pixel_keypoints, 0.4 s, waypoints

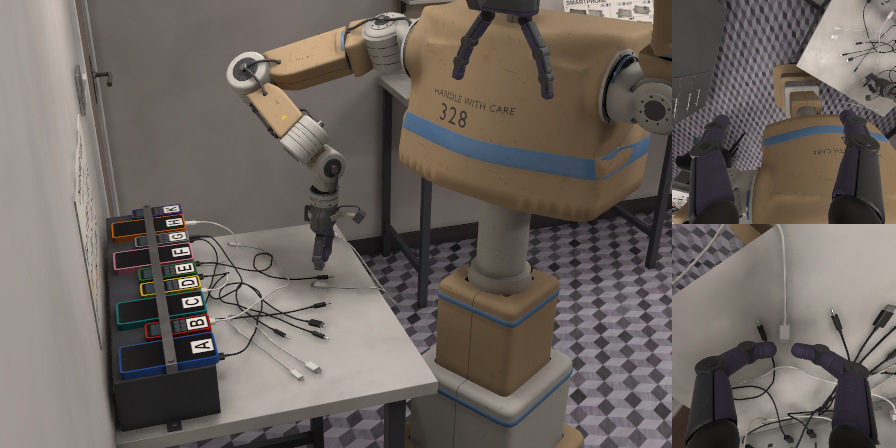R -28 87 1670, -2 90 45, -23 43 -87, 15, tips 0 -16 130, 0 15 131. L 237 -207 1117, 2 90 44, -72 -30 63, 126, tips 0 75 146, 0 -74 147. Base. Camera 870, -2 -90 -44

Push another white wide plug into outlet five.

R492521513493586514489601511t500500501i500500500 L670156500 B500500500
